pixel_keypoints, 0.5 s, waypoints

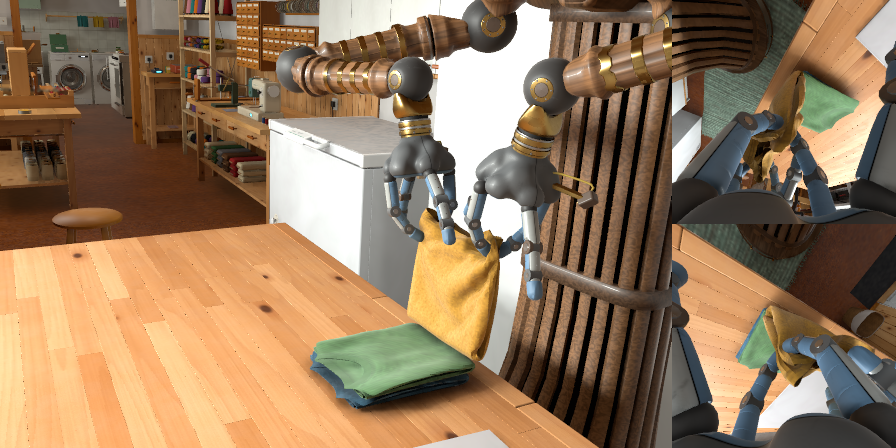R 165 17 1250, 11 99 8, 20 6 -98, 195, tips 0 -142 158, 12 -1 176, 0 120 173, -12 1 175. L 261 40 1119, -19 85 49, 16 52 -84, 195, tips 0 151 152, 13 -1 178, 0 -121 173, -10 1 176. Base. Camera 1440, 3 -96 -28

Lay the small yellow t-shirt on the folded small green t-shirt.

R570421492564509496598528495t500500500i487501492r512499492 L664446489669601494625489493t500500500i486502492m500500500r512498492 B500500500
